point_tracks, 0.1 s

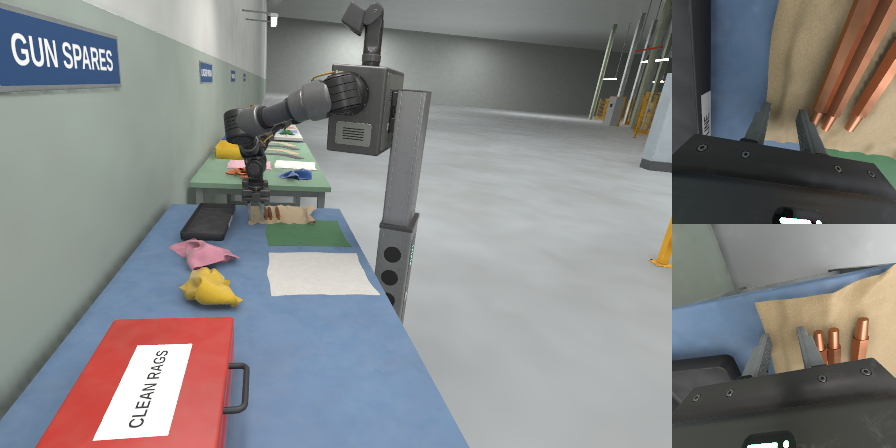R -362 -77 1839, -8 95 31, 98 1 21, 36. L -331 -28 1700, -7 94 32, 98 0 21, 36. Base. Camera 1351, 7 -95 -32
0: (254.1, 179.4, 1.801)
1: (247.2, 205.7, 1.833)
2: (260.1, 205.9, 1.845)
10: (254.8, 188.0, 1.661)
11: (261.5, 216.4, 1.706)
12: (247.6, 216.3, 1.694)
base: (0.000, 0.000, 0.000)

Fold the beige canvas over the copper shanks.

0: (254.3, 180.0, 1.803)
1: (247.4, 206.2, 1.835)
2: (260.2, 206.4, 1.847)
10: (254.8, 188.4, 1.662)
11: (261.5, 216.7, 1.706)
12: (247.6, 216.6, 1.695)
